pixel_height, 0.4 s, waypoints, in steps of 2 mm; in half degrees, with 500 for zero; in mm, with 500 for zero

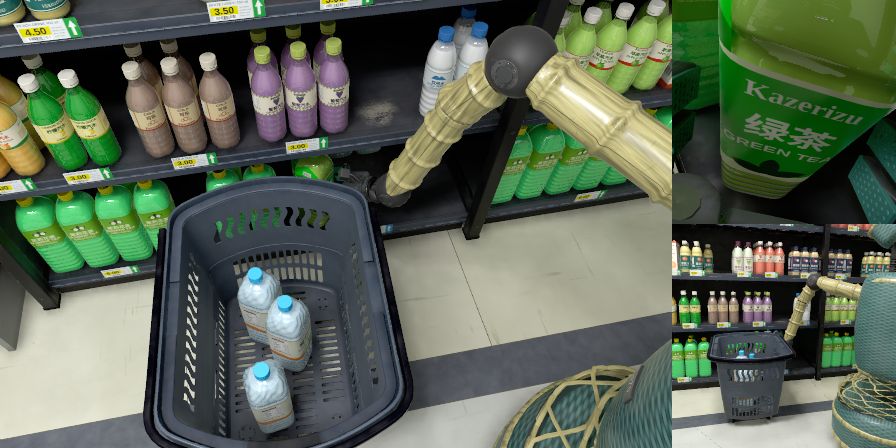R -33 1127 925, -75 50 43, 49 0 87, 112. Camera 1353, 0 81 58, 100 0 0

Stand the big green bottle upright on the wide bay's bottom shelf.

R354199117
